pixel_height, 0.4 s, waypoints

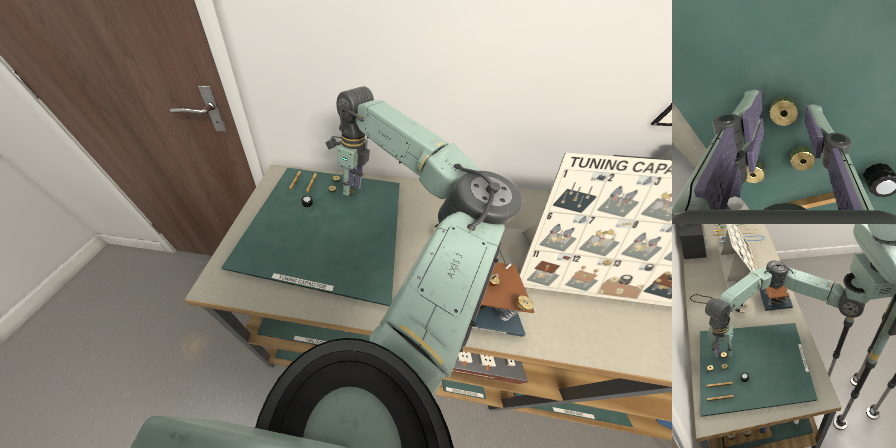R 46 451 576, 0 100 0, -55 0 -84, 38. Base. Camera 494, 0 74 67, 100 0 0

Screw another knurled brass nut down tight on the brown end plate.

R349188029500500500500 B500500500
